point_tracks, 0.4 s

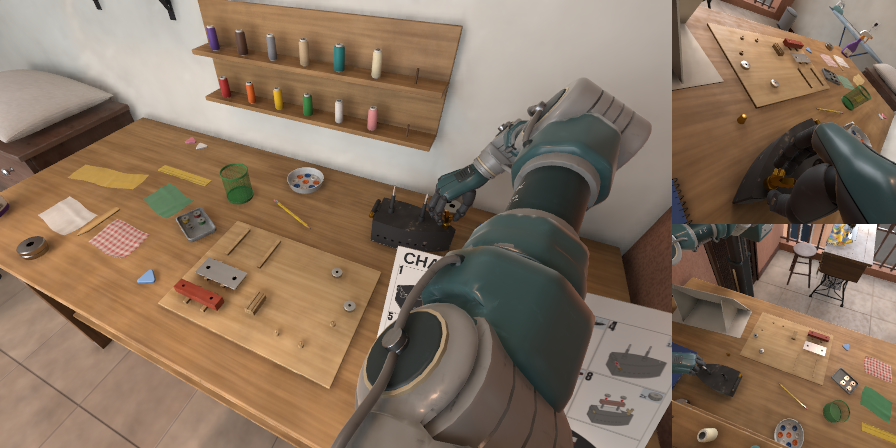R 275 -16 790, 1 71 71, -100 7 -6, 25, tips 15 27 124, 23 67 126, 6 67 125, -10 41 66, -22 39 59. Base. Head -60 45. Camera 658, 0 -71 -71
0: (459.8, 177.0, 0.706)
1: (455.6, 215.9, 0.792)
2: (437.9, 217.1, 0.789)
3: (0.015, 0.027, 0.124)
4: (0.023, 0.067, 0.126)
5: (0.006, 0.067, 0.125)
6: (-0.010, 0.041, 0.066)
7: (-0.022, 0.039, 0.059)
base: (0.000, 0.000, 0.000)
head: (-1.039, 0.779)

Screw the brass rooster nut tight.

0: (459.9, 177.3, 0.705)
1: (453.4, 216.3, 0.791)
2: (440.4, 217.2, 0.789)
3: (0.015, 0.032, 0.124)
4: (0.023, 0.059, 0.126)
5: (0.006, 0.061, 0.126)
6: (-0.010, 0.040, 0.066)
7: (-0.021, 0.039, 0.059)
